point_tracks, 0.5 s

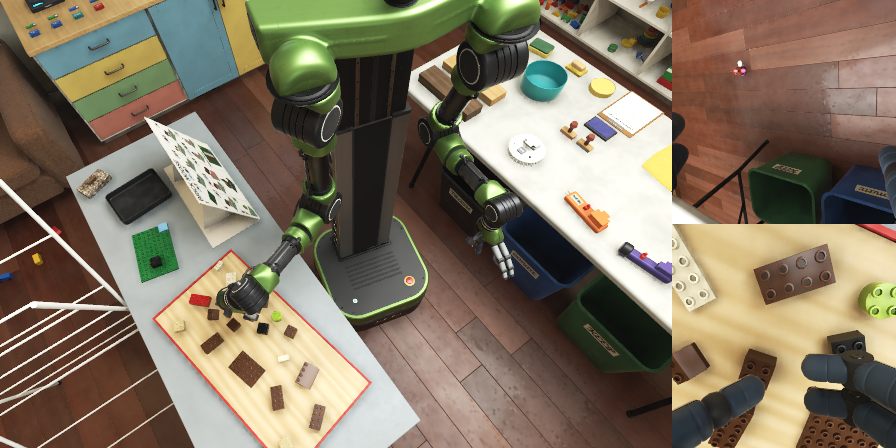R -283 266 1277, 1 46 89, 96 25 -14, 22, tips 0 -20 130, 12 19 131, -12 19 131. L 486 116 1321, 25 84 49, -31 -41 86, 126, tips 0 75 145, 12 -74 147, -12 -73 147. Base. Camera 2107, -3 -47 -88
0: (231.9, 299.4, 1.170)
1: (234.4, 309.6, 1.279)
2: (247.4, 313.5, 1.274)
3: (0.000, -0.020, 0.130)
4: (0.012, 0.019, 0.131)
5: (-0.012, 0.019, 0.131)
10: (488.6, 228.4, 1.262)
11: (477.2, 249.5, 1.383)
12: (506.6, 272.4, 1.258)
13: (0.000, 0.075, 0.145)
14: (0.012, -0.074, 0.147)
15: (-0.012, -0.073, 0.147)
base: (0.000, 0.000, 0.000)

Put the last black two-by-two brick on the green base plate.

0: (252.5, 313.4, 1.174)
1: (253.1, 323.4, 1.282)
2: (266.7, 325.7, 1.278)
3: (0.000, -0.021, 0.130)
5: (-0.012, 0.019, 0.130)
